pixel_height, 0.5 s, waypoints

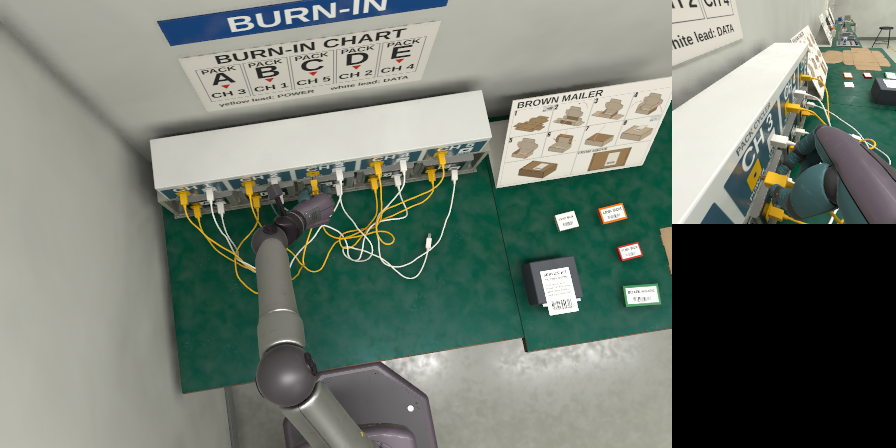R -45 1378 352, -10 77 63, 99 0 15, 3, tips 15 35 124, 16 60 125, 7 45 63, -10 42 56, -22 41 51. Base. Camera 1581, 0 98 19, 100 0 0

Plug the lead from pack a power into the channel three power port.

R312182203499505504497t501515495i502486495m500500500r500500500l500500500 B500500500
